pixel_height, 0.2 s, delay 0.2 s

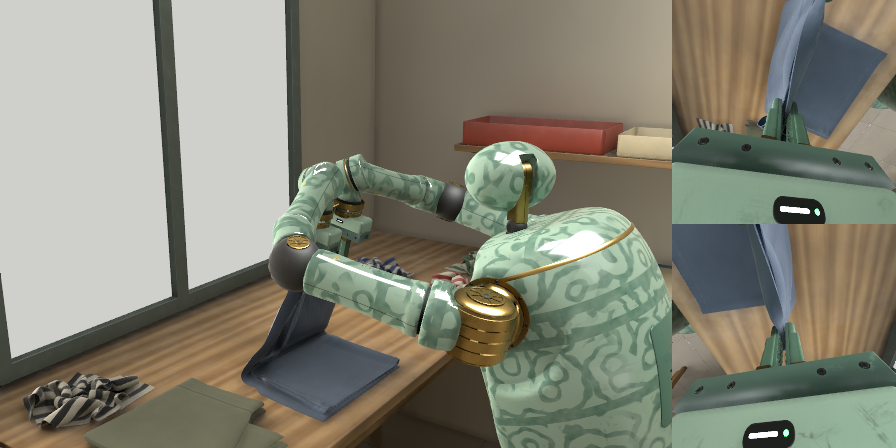R 1 482 1535, -17 98 11, -82 -20 54, 6. L -65 481 1436, -16 98 10, 82 19 -54, 8. Base. Camera 685, 0 25 97, 100 1 0

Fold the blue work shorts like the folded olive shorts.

R355285158504500506499 L325300160504500506497 B500500500
